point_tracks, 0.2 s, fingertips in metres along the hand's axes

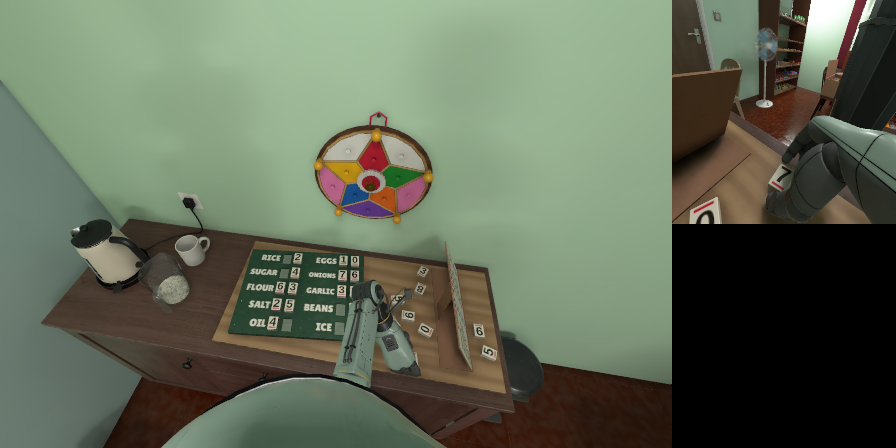R 228 396 892, 47 53 71, 15 74 -66, 31, tips 19 22 149, 20 90 150, 8 52 89, -13 48 79. Base. Head -16 49. Camera 968, 0 -66 -75
0: (399.1, 347.1, 0.807)
1: (409.2, 348.3, 0.909)
2: (414.7, 365.9, 0.876)
3 thumb: (0.019, 0.022, 0.149)
4 index: (0.020, 0.090, 0.150)
5 middle: (0.008, 0.052, 0.089)
6 ring: (-0.013, 0.048, 0.079)
base: (0.000, 0.000, 0.000)
head: (-0.286, 0.850)

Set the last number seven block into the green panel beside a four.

0: (399.0, 347.4, 0.808)
1: (409.1, 348.5, 0.910)
2: (414.6, 366.2, 0.877)
6 ring: (-0.013, 0.049, 0.079)
base: (0.000, 0.000, 0.001)
